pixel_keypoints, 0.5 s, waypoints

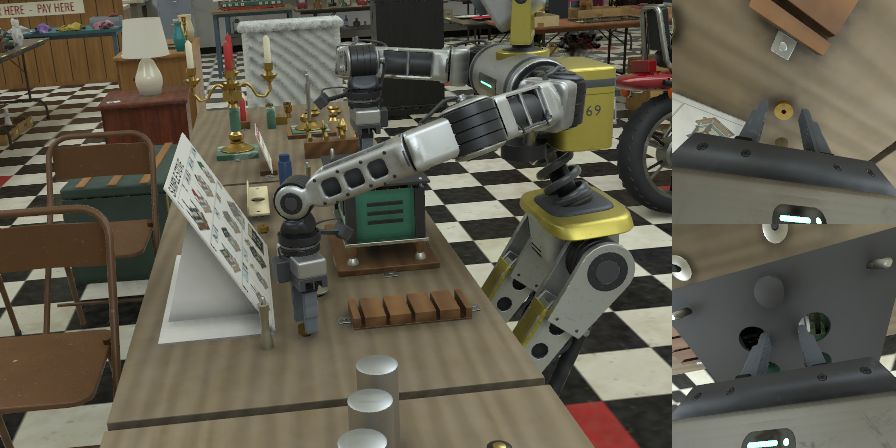R 62 -121 1660, 5 95 32, -11 -31 94, 38. L -50 156 1340, 6 95 31, 37 27 -89, 44. Base. Camera 596, -6 -95 -32

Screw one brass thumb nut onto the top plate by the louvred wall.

R527320499531411502527403496 L465548503476661503464640503 B500500500
